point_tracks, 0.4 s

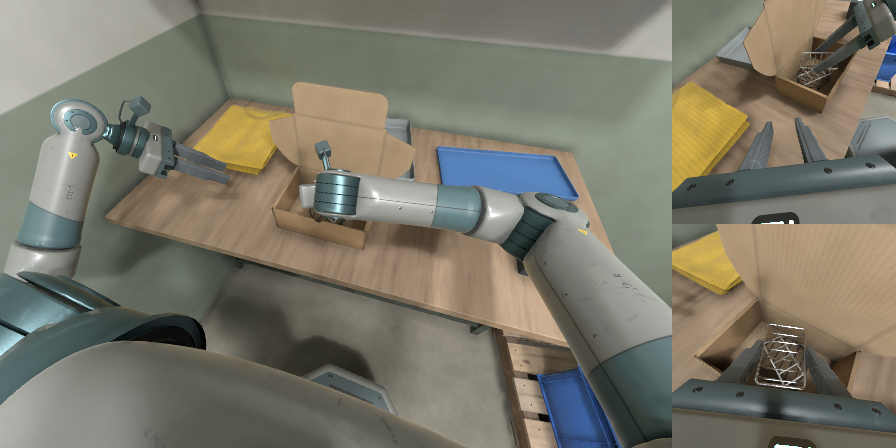R -21 -79 675, -9 -12 99, 99 -10 8, 79. L -289 -130 649, 65 20 74, 40 73 -55, 41. Base. Camera 583, 0 -60 -80
0: (329.9, 193.2, 0.556)
1: (308.0, 194.7, 0.671)
2: (345.5, 191.4, 0.679)
10: (166.9, 152.1, 0.561)
11: (222.5, 178.9, 0.632)
12: (218.8, 164.0, 0.666)
base: (0.000, 0.000, 0.000)

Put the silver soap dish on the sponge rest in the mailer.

0: (330.8, 201.8, 0.582)
1: (310.7, 201.9, 0.697)
2: (343.9, 198.7, 0.704)
10: (166.9, 152.1, 0.560)
11: (222.5, 178.9, 0.632)
12: (218.8, 164.0, 0.665)
